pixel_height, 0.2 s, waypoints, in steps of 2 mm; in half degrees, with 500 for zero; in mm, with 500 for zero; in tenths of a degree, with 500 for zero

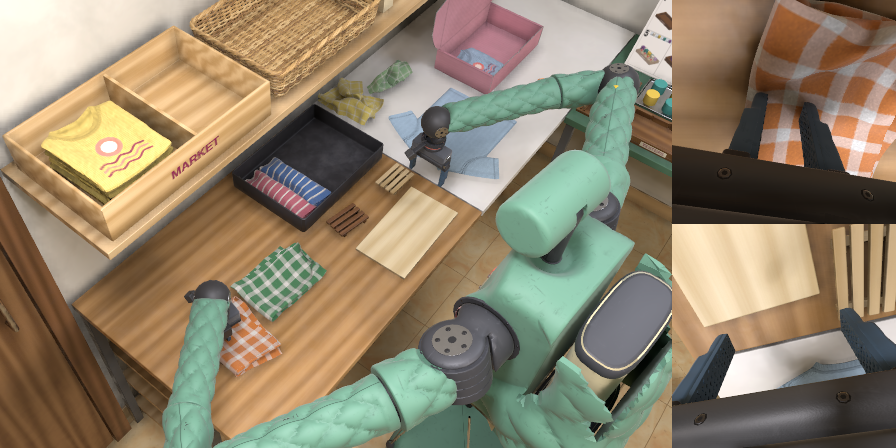R 327 1563 1389, 0 100 -1, -76 1 65, 95. L -242 1655 870, 0 100 -1, 78 0 63, 30. Base. Camera 2474, 3 80 61, 100 -4 0

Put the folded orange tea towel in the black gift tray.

R426172456 L220340409
